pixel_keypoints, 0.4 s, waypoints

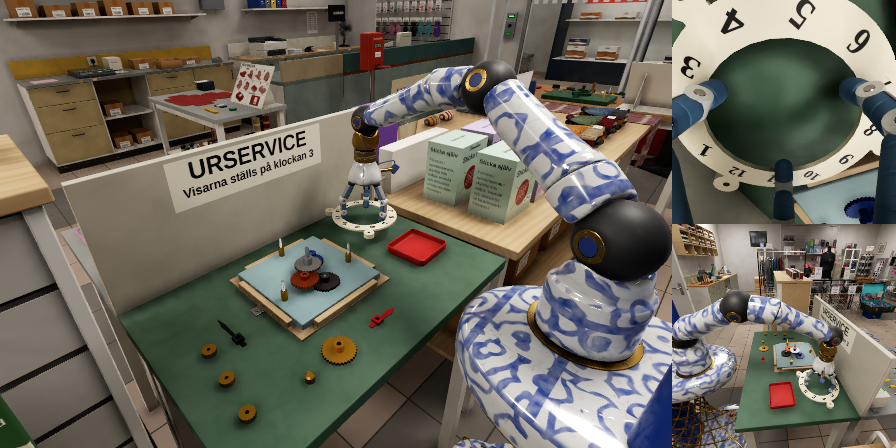R 79 -34 1053, 1 90 44, -17 44 -88, 96, tips 0 -56 147, 49 28 150, -48 28 150. Base. Camera 549, -2 -87 -49

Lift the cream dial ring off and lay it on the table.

R528438518530479534525517498t500456486i549532473m451533473 B500500500
